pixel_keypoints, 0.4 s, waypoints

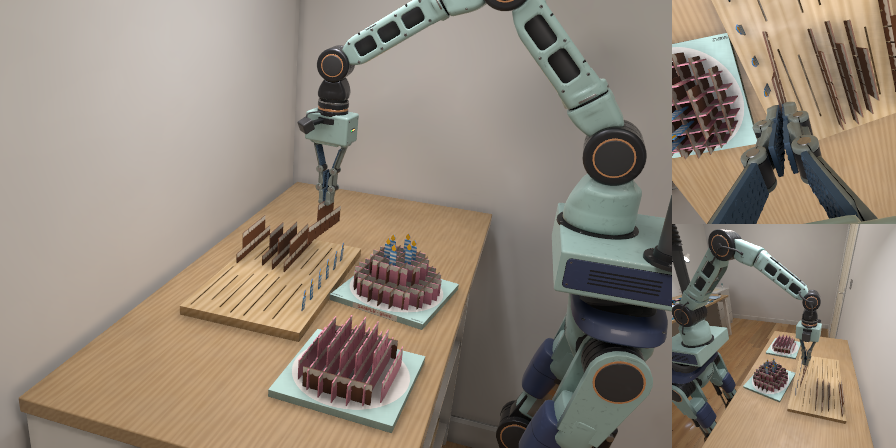R -20 -62 1423, -7 92 38, -90 -22 36, 1. Base. Camera 669, 6 -92 -37

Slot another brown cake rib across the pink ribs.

R499399406497488408492484411 B500500500
